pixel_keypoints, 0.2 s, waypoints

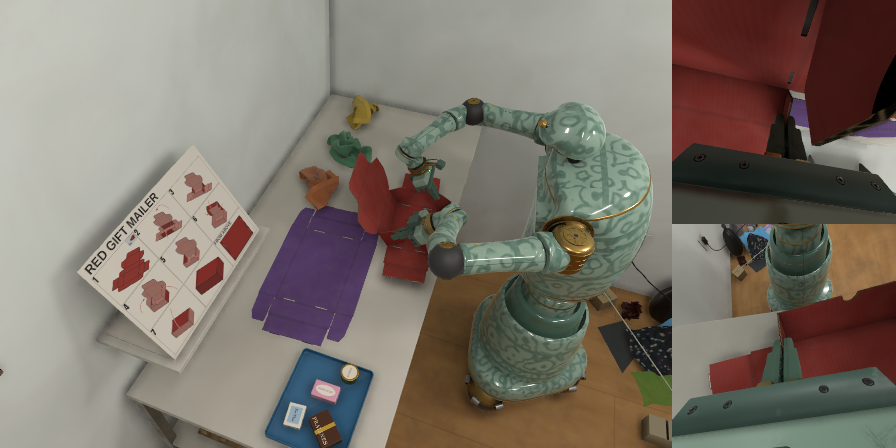R 350 -99 1740, 53 68 51, -28 70 -65, 2. L 194 37 1623, -75 26 61, -27 71 -64, 2. Base. Camera 1296, 0 -67 -74

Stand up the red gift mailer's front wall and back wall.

R583419501598455499598458503 L590501500558517502559514499 B500500500
